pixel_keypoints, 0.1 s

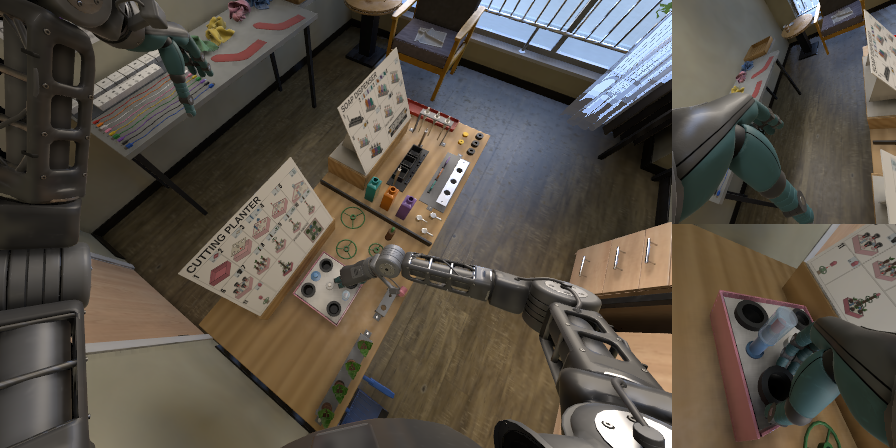R 52 207 806, -2 36 93, -98 17 -9, 45, tips 15 14 124, 24 74 125, 6 74 125, -11 43 56. L -270 -265 439, 0 41 91, -1 91 -41, 96, tips 15 12 123, 21 -106 124, 4 -106 125, -13 -107 122. Base. Head -10 66. Camera 893, 0 -41 -91

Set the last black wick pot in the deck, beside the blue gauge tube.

R517576471524580476503586475t500497500i500504500m500504500r500500500 L317181500 B500500500 E501500
